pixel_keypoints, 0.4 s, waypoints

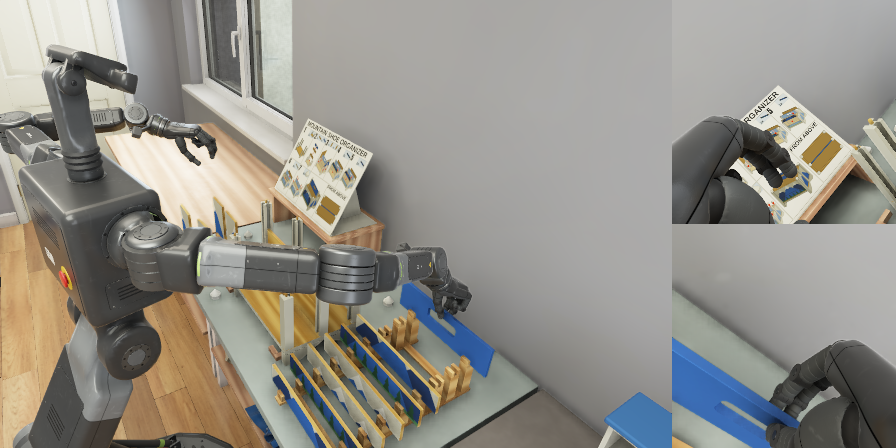R 272 224 1179, -4 87 49, 84 -23 49, 4, tips 15 40 124, 23 58 125, 6 58 125, -10 40 59, -20 37 55. L -402 -203 1428, 47 76 45, -88 43 19, 36, tips 15 -21 124, 24 -72 126, 6 -72 125, -10 -40 66, -21 -39 60. Base. Camera 1719, 4 -87 -49

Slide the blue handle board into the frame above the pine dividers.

R614556488604617490609614487t502522491i498489496m499489494r500500499l501500500 L345350500360407501377393499t500500500i500500500m500500500r500500500l500500500 B500500500
